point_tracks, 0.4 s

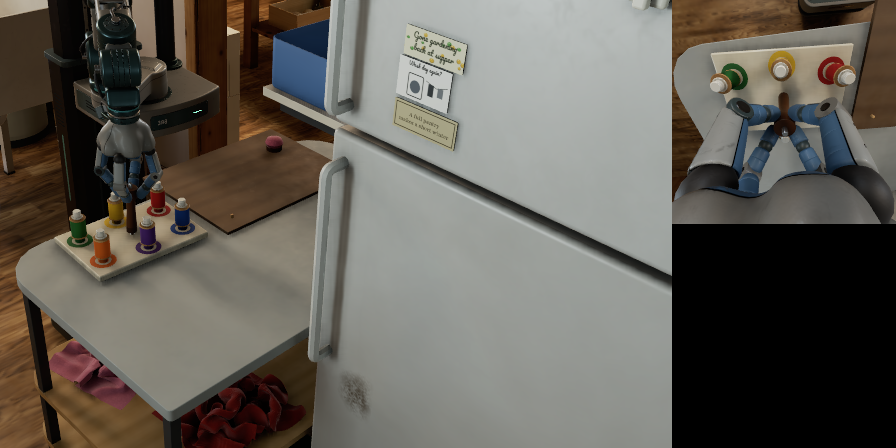R -416 -69 1661, -7 84 54, 99 10 -3, 22, tips 0 -20 156, 21 0 157, 0 22 157, -21 0 157. Camera 988, 7 -84 -54
0: (124.7, 135.5, 1.597)
1: (118.3, 187.8, 1.662)
2: (139.1, 189.9, 1.661)
3: (0.000, -0.020, 0.156)
4: (0.021, 0.000, 0.157)
5: (0.000, 0.022, 0.157)
6: (-0.021, 0.000, 0.157)

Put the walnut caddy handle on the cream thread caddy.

0: (124.0, 137.3, 1.600)
1: (121.2, 189.9, 1.664)
2: (134.8, 191.2, 1.664)
3: (0.000, -0.004, 0.148)
4: (-0.005, 0.000, 0.142)
5: (0.000, -0.004, 0.142)
6: (0.005, 0.000, 0.142)
